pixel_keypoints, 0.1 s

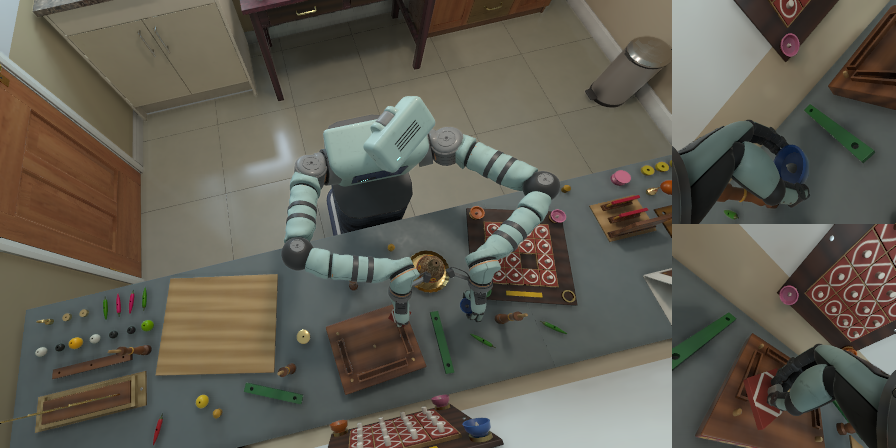R 199 283 985, 7 35 94, -3 94 -35, 5, tips 13 28 105, 20 48 105, 5 45 105. L 418 260 1001, 6 35 94, -18 -92 35, 43, tips 13 -9 104, 20 -65 105, 6 -65 105. Base. Camera 1182, -7 -35 -94

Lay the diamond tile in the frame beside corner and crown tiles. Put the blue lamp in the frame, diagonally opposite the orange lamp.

R568629500562631499563639502t500508498i499497499m500496499 L644615500628610498632633503t500491499i499505499m500504499 B497557530
